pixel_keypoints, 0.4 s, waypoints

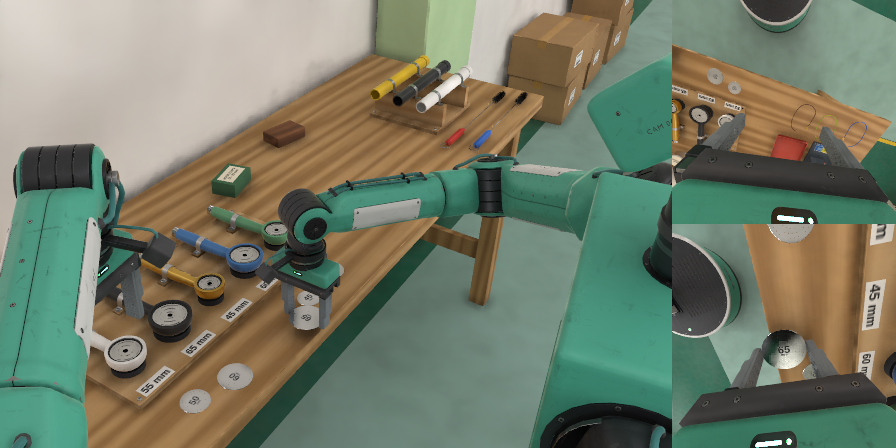R -52 159 1254, -1 83 56, -85 -30 43, 64. L -266 131 797, -2 83 56, -40 51 -76, 110. Camera 1681, 2 -82 -56

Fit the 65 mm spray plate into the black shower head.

R427511465448608469412584467 L246545500226730500300621500
